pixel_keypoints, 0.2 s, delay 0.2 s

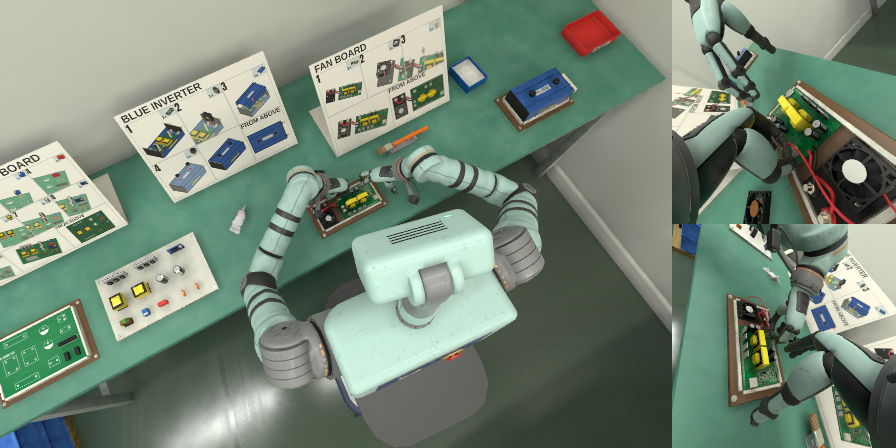R 120 -104 1184, 2 32 95, -96 -26 10, 81, tips 13 -10 103, 18 89 104, 3 90 105. L 8 -81 1242, 1 31 95, -88 46 -14, 0, tips 15 -33 90, 16 -42 91, 5 -37 61. Base. Camera 1177, -1 -32 -95

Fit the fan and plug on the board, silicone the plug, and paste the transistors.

R545416500558451500524437500 L501435509499462508505457508t500492497i501508496m500500496 B500500500
